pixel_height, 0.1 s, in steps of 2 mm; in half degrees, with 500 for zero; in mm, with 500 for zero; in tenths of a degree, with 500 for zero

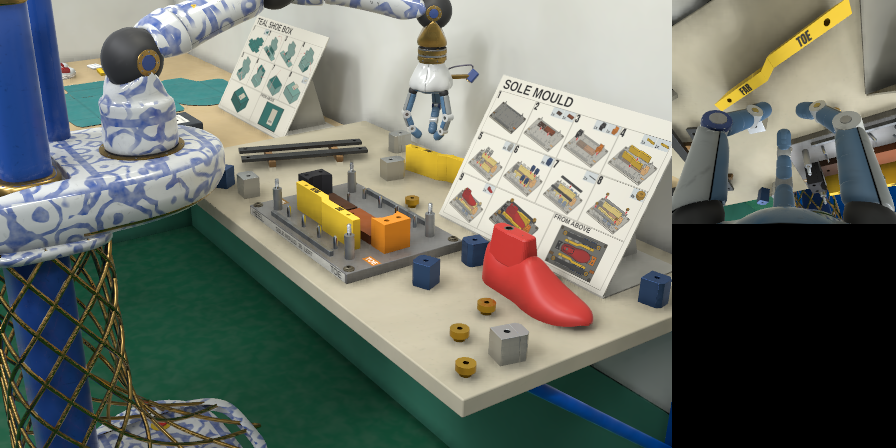R 191 544 1750, -1 100 -1, -36 -1 -93, 32, tips 0 -25 147, 21 12 147, -21 12 147. Base. Camera 1487, -1 40 92, 100 1 0

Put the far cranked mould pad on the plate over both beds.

R437130467502525499501t500500500i499500500m500500500 B500500500
